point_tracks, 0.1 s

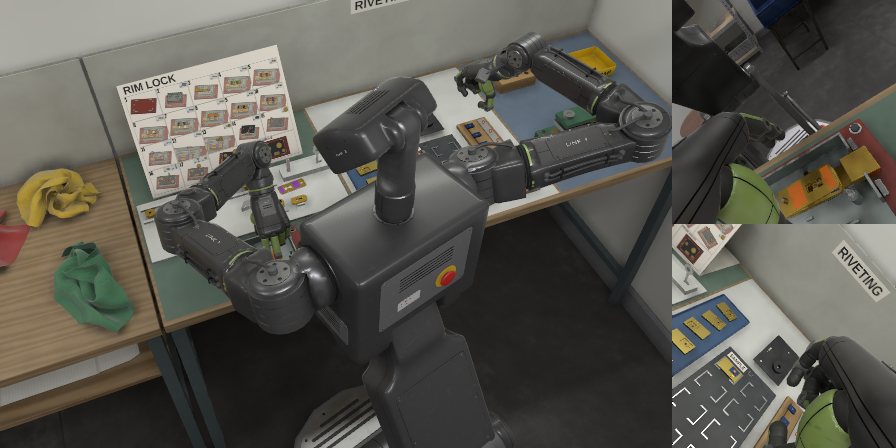R 320 -285 1637, 1 65 76, -60 -61 53, 22, tips 16 21 107, 16 73 108, 6 43 74, -10 40 66, -22 39 60. L -164 57 1644, -2 69 73, -38 -68 63, 96, tips 15 12 123, 24 -105 124, 6 -106 125, -10 -41 66, -21 -39 60. Base. Camera 2169, -2 -65 -76
0: (479.1, 59.2, 1.545)
1: (478.1, 106.2, 1.625)
2: (465.5, 96.9, 1.648)
3: (0.016, 0.021, 0.107)
4: (0.016, 0.073, 0.108)
5: (0.006, 0.043, 0.074)
6: (-0.010, 0.040, 0.066)
7: (-0.022, 0.039, 0.060)
10: (262.5, 211.4, 1.556)
11: (257.4, 230.2, 1.680)
12: (273.2, 264.7, 1.607)
13: (0.015, 0.012, 0.123)
14: (0.024, -0.105, 0.124)
15: (0.006, -0.106, 0.125)
16: (-0.010, -0.041, 0.066)
17: (-0.021, -0.039, 0.060)
base: (0.000, 0.000, 0.000)

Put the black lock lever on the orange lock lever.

0: (479.2, 59.2, 1.545)
1: (478.3, 106.3, 1.625)
2: (465.5, 96.9, 1.648)
3: (0.017, 0.021, 0.107)
4: (0.017, 0.074, 0.108)
5: (0.006, 0.044, 0.074)
7: (-0.021, 0.039, 0.059)
10: (257.8, 207.1, 1.560)
11: (253.0, 230.7, 1.674)
12: (269.8, 256.0, 1.619)
13: (0.015, -0.005, 0.124)
14: (0.024, -0.088, 0.125)
15: (0.006, -0.093, 0.125)
